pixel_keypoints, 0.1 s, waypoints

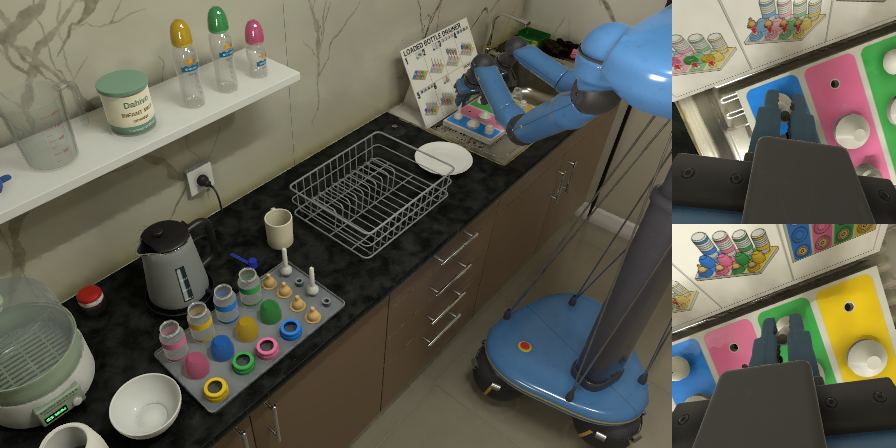R 574 -533 2195, -28 41 87, 81 -39 44, 12. L 463 -457 2109, -13 35 93, 96 -19 21, 12. Base. Camera 1152, -1 -75 -66

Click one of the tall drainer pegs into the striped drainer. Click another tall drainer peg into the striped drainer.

R662265501644295502648294500 L633292503624319503620320504 B500499499
